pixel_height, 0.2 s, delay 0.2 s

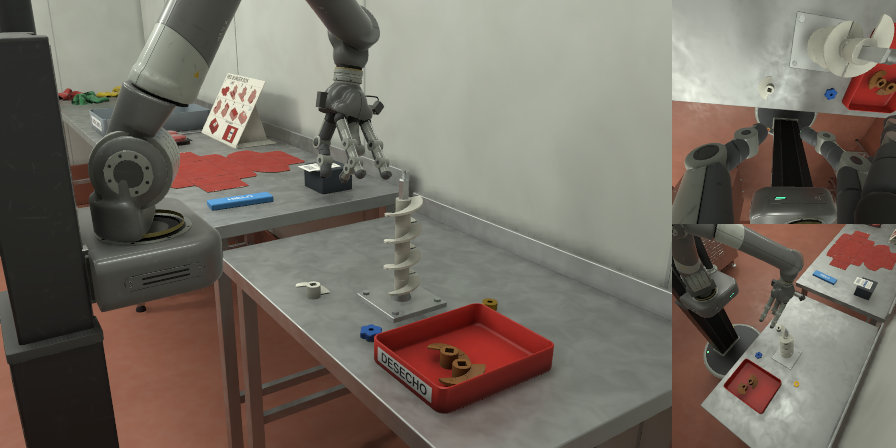R -5 318 1249, -14 98 -17, 57 -6 -82, 44, tips 0 -34 176, 30 124 157, 0 32 178, -30 122 159. Camera 610, 0 33 94, 100 1 0

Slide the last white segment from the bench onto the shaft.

R321176273495467505501t500499500i500499501m500500500r500503497
